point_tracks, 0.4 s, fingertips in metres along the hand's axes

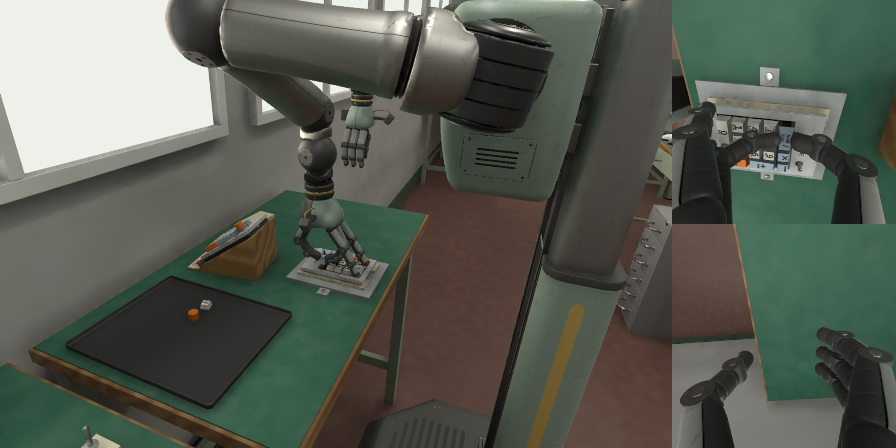R 67 -195 1174, -2 91 41, -38 38 -84, 72, tips 0 -45 145, 23 44 147, 0 44 147, -23 44 147. L -26 78 879, 4 92 38, -92 -11 37, 9, tips 0 16 130, 23 -81 144, 0 -11 131, -23 -86 142. Base. Camera 479, 3 -91 -41
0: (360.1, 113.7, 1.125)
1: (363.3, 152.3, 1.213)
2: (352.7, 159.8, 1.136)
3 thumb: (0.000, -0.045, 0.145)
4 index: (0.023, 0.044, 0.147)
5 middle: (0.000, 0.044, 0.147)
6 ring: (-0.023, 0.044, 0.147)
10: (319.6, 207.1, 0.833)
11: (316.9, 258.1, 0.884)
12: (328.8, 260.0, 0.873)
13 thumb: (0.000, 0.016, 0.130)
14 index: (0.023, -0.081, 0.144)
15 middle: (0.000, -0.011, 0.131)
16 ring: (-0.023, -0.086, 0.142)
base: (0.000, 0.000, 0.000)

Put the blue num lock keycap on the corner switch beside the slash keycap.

0: (360.2, 113.7, 1.125)
1: (363.4, 152.3, 1.213)
2: (352.8, 159.8, 1.136)
5 middle: (0.000, 0.045, 0.146)
6 ring: (-0.023, 0.045, 0.148)
10: (319.7, 210.5, 0.836)
11: (316.7, 261.1, 0.887)
12: (329.2, 263.1, 0.876)
13 thumb: (0.000, 0.017, 0.130)
15 middle: (0.000, -0.012, 0.131)
